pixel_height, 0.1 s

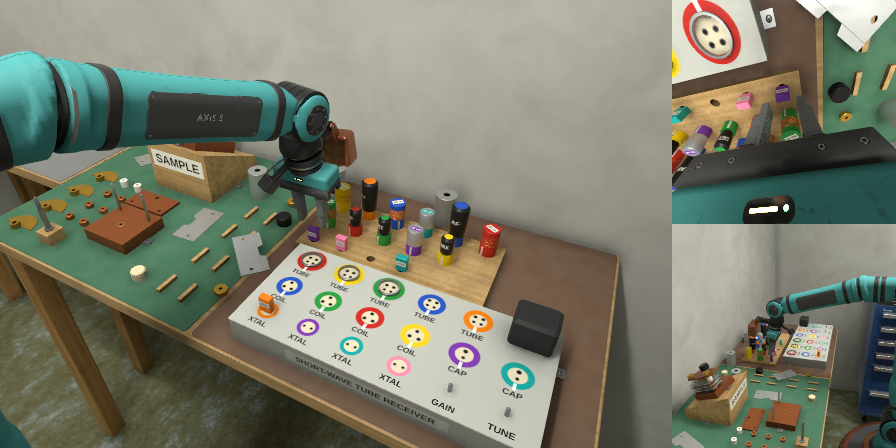R -51 528 743, 7 99 12, -88 0 48, 35. Camera 598, -1 59 81, 100 1 0

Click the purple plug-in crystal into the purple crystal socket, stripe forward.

R312218065
